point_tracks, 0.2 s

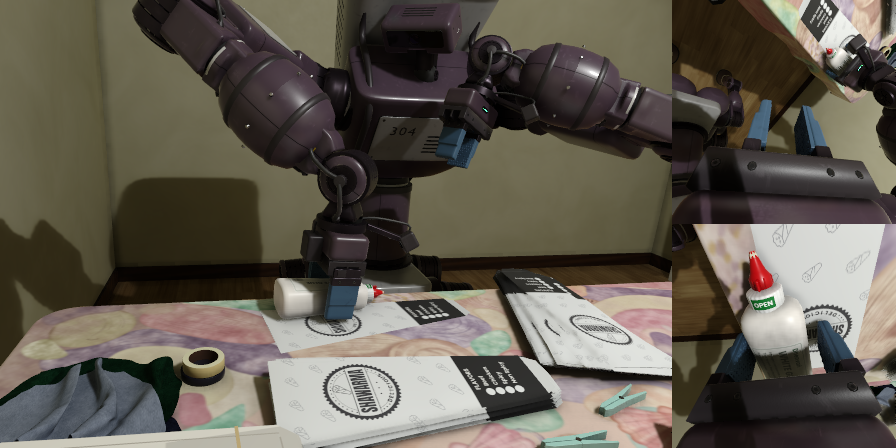R -9 103 712, -15 96 24, 32 28 -90, 76. L 201 -117 856, -36 93 -2, -65 -27 -71, 32. Camera 313, 5 -96 -27
0: (341.3, 214.5, 0.683)
1: (318.5, 282.7, 0.755)
2: (339.5, 310.6, 0.668)
10: (477.0, 89.5, 0.858)
11: (444.9, 149.1, 0.837)
12: (459.6, 160.1, 0.874)

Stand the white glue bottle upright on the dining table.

0: (340.5, 215.9, 0.683)
1: (317.8, 283.9, 0.756)
2: (338.7, 311.9, 0.669)
10: (477.0, 89.6, 0.859)
11: (444.9, 149.2, 0.837)
12: (459.6, 160.2, 0.874)
